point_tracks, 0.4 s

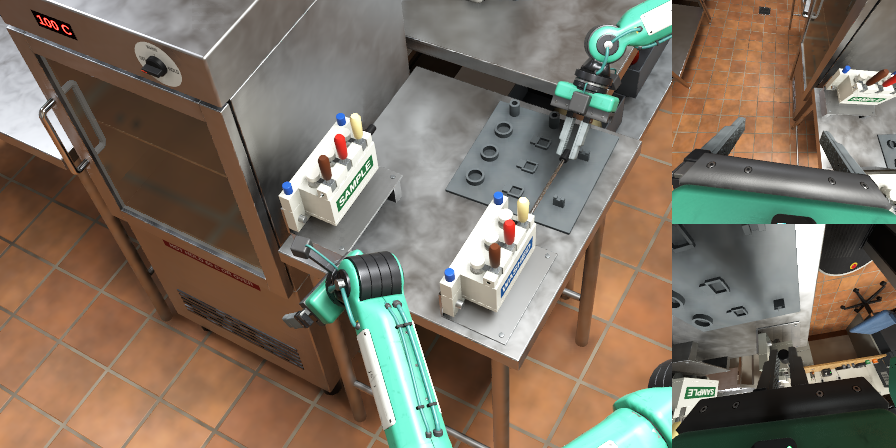R 441 -139 1794, -26 93 27, 83 36 -42, 14. L -31 107 1468, -37 15 92, 64 -67 37, 110. Camera 2398, -15 -58 -80
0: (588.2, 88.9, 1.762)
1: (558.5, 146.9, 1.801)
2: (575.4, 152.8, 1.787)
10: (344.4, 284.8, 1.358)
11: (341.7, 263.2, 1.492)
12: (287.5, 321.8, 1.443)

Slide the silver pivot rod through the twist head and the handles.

0: (576.5, 107.9, 1.740)
1: (550.2, 167.5, 1.776)
2: (560.1, 171.1, 1.767)
10: (343.8, 285.4, 1.358)
11: (341.2, 263.8, 1.492)
12: (287.0, 322.4, 1.444)
